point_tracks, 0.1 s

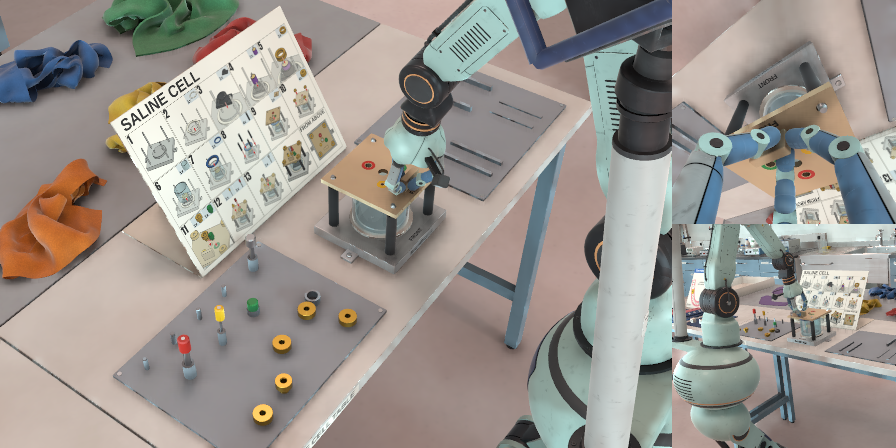R 112 -68 1439, -9 57 82, -98 -18 1, 6, tips 0 -13 144, 8 5 144, -9 7 145. Base. Camera 1100, -1 -71 -70
0: (415.9, 133.8, 1.341)
1: (411.3, 182.8, 1.439)
2: (395.7, 180.0, 1.439)
3: (0.000, -0.013, 0.144)
4: (0.008, 0.005, 0.144)
5: (-0.009, 0.007, 0.145)
base: (0.000, 0.000, 0.000)

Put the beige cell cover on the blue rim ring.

0: (415.9, 136.1, 1.343)
1: (418.6, 185.9, 1.442)
2: (388.1, 180.5, 1.442)
3: (0.000, 0.014, 0.126)
4: (-0.022, -0.010, 0.119)
5: (0.024, -0.020, 0.107)
